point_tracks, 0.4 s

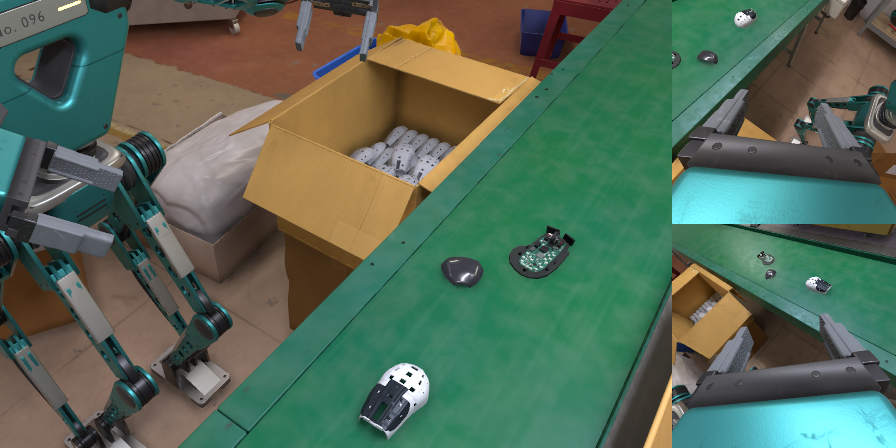R -253 -16 665, 83 30 48, 15 70 -70, 94. L -7 -288 985, -19 97 -17, -98 -18 7, 94. Camera 1434, 0 -75 -66
0: (-18.9, 171.2, 0.607)
1: (108.2, 174.6, 0.704)
2: (96.4, 246.0, 0.625)
10: (345.2, -21.7, 1.005)
11: (296.6, 39.2, 0.989)
12: (365.7, 50.7, 0.981)

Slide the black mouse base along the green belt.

0: (-15.7, 177.4, 0.613)
1: (110.1, 179.9, 0.710)
2: (98.5, 251.4, 0.630)
10: (345.2, -16.8, 1.011)
11: (296.8, 43.8, 0.994)
12: (365.5, 55.3, 0.986)
